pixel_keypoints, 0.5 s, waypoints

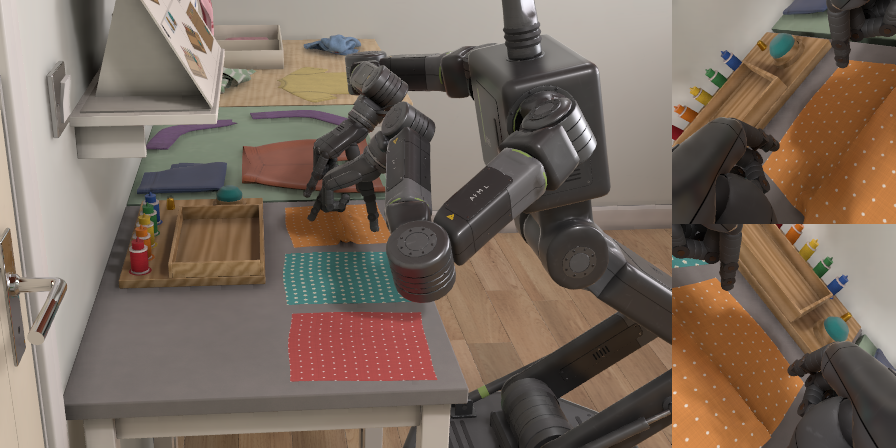R -4 -69 1916, -7 93 37, -90 10 -43, 71, tips 15 -12 123, 16 105 124, 6 43 76, -10 40 66, -21 39 59. L 12 -6 1761, -7 92 37, 97 16 -20, 72, tips 15 12 123, 16 -106 124, 6 -44 74, -10 -40 66, -21 -39 59. Base. Camera 1478, 0 -93 -38

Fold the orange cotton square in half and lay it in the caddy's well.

R501364500512448497482453503t500517501i500484501m500500499r500501499l499500500 L511404501523501503489492500t500481501i499516502m500500500l500500500 B500500500
